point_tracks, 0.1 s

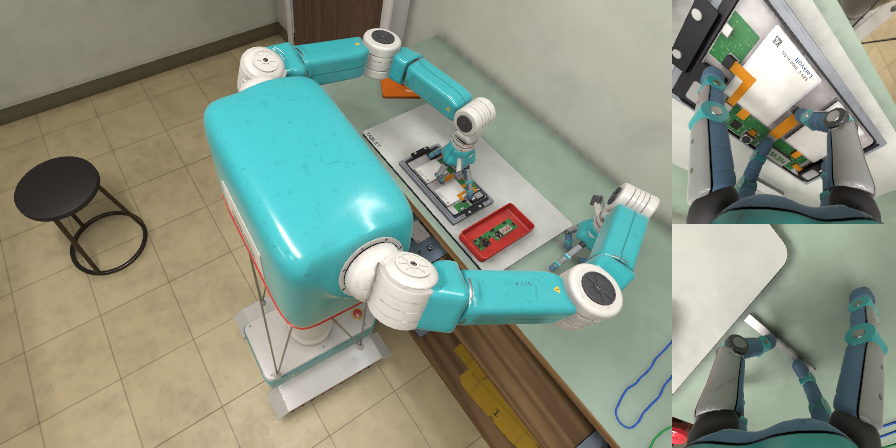R 601 71 997, -2 52 85, 53 73 -43, 30, tips 0 -20 123, 85 0 117, 0 23 123, -85 0 117. L 308 -131 1081, -2 52 85, -84 45 -29, 38, tips 0 25 123, 81 0 120, 0 -27 123, -80 0 120. Base. Camera 889, 3 -52 -85
0: (603.3, 226.7, 0.894)
1: (566.8, 243.7, 1.008)
2: (582.6, 258.9, 0.986)
3: (0.000, -0.020, 0.123)
4: (0.085, 0.000, 0.117)
5: (0.000, 0.023, 0.123)
6: (-0.085, 0.000, 0.117)
10: (461.4, 144.4, 0.979)
11: (440.2, 179.2, 1.073)
12: (456.5, 170.4, 1.090)
13: (0.000, 0.025, 0.123)
14: (0.081, 0.000, 0.120)
15: (0.000, -0.027, 0.123)
16: (-0.080, 0.000, 0.120)
base: (0.000, 0.000, 0.000)

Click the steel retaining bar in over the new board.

0: (602.9, 227.2, 0.897)
1: (568.8, 246.3, 1.007)
2: (579.8, 256.9, 0.992)
3: (0.000, -0.005, 0.115)
4: (0.080, 0.000, 0.120)
5: (0.000, 0.000, 0.111)
6: (-0.080, 0.000, 0.120)
10: (461.1, 145.1, 0.981)
11: (438.4, 180.5, 1.073)
12: (457.5, 170.2, 1.094)
13: (0.000, 0.032, 0.123)
14: (0.093, 0.000, 0.111)
15: (0.000, -0.030, 0.123)
16: (-0.096, 0.000, 0.109)
